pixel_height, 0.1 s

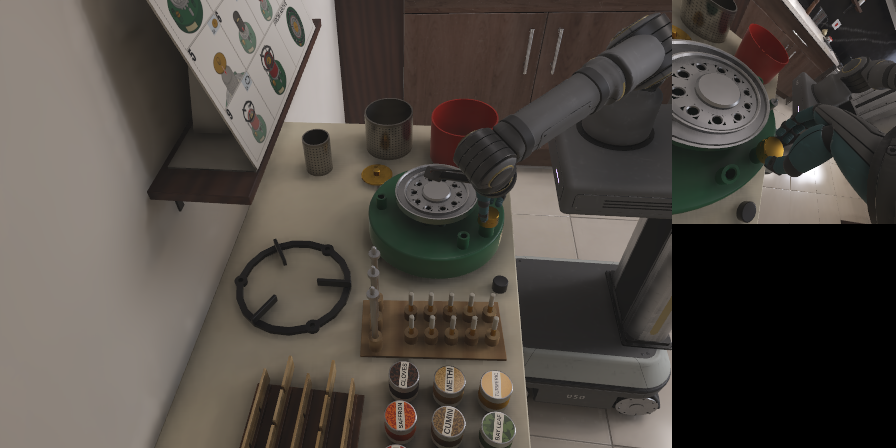R 204 653 653, 0 100 0, 55 0 83, 32, tips 13 18 104, 20 62 105, 5 62 105. Base. Camera 775, -6 71 70, 100 9 0

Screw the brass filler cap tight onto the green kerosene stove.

R489205129500459500506t500496500i500502500m500502500 B500500500
